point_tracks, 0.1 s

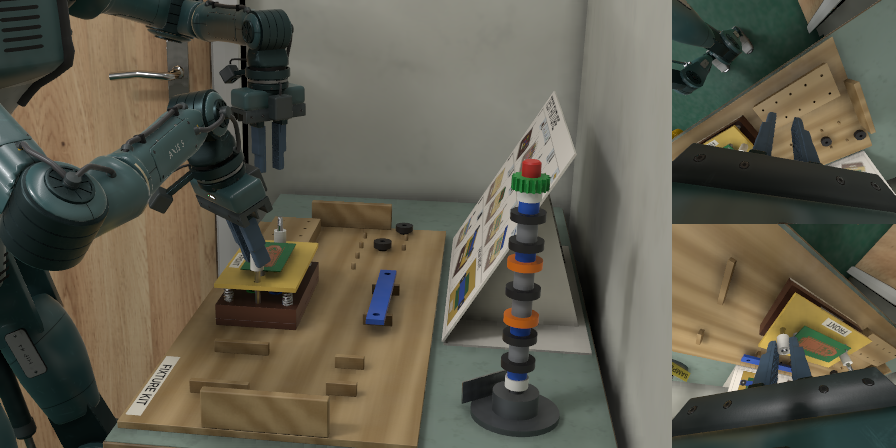R -107 39 1314, 30 81 50, -59 -25 76, 16. L -106 -97 1581, 0 95 31, 80 -18 57, 23. Base. Camera 557, 1 -95 -31
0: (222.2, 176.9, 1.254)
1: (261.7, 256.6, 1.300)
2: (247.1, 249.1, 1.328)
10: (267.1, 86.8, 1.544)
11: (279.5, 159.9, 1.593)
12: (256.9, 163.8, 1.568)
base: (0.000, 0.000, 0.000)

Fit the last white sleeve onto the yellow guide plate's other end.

0: (222.3, 181.5, 1.255)
1: (260.5, 260.3, 1.304)
2: (248.3, 253.9, 1.327)
10: (267.1, 86.8, 1.544)
11: (279.5, 159.9, 1.593)
12: (256.9, 163.8, 1.569)
